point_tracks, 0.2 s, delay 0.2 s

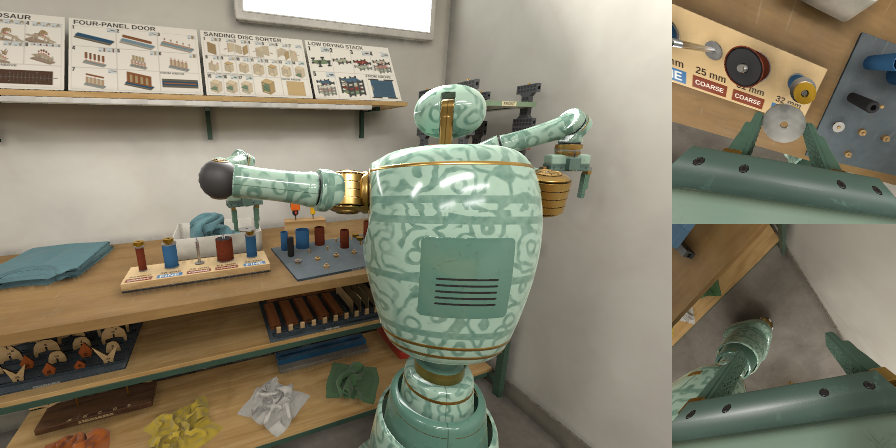R 705 -94 1016, 1 97 26, 100 1 -7, 110. L -301 8 1090, 1 96 26, 88 -13 45, 57. Base. Camera 445, -1 -97 -26
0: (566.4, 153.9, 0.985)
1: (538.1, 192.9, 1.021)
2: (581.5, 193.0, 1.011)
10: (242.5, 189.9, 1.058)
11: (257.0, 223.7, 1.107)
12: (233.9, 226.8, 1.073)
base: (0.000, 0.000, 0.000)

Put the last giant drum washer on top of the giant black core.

0: (566.3, 153.9, 0.986)
1: (538.1, 192.9, 1.021)
2: (581.5, 193.0, 1.012)
10: (221.5, 190.9, 1.043)
11: (234.2, 225.5, 1.089)
12: (215.1, 228.1, 1.059)
